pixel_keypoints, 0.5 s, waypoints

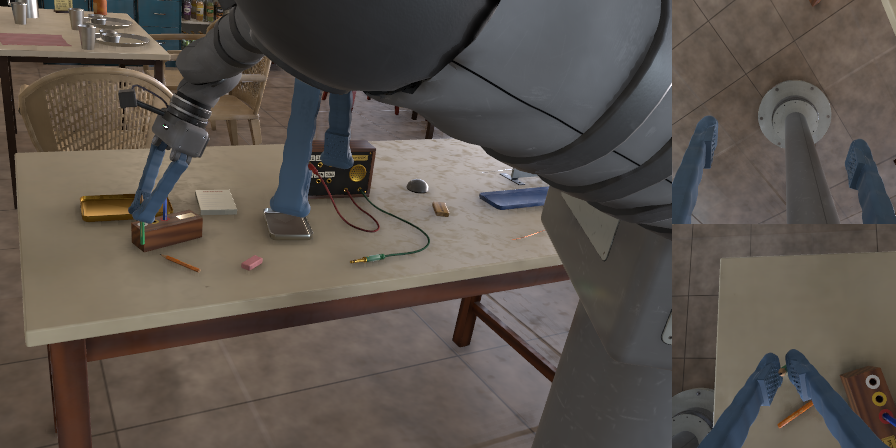R -306 -20 993, -45 88 14, -56 -40 72, 5. L -19 -45 596, -11 90 42, 29 -37 88, 124. Camera 545, 11 -90 -42

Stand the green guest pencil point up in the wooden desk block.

R337351566307445579308437576 L493237500
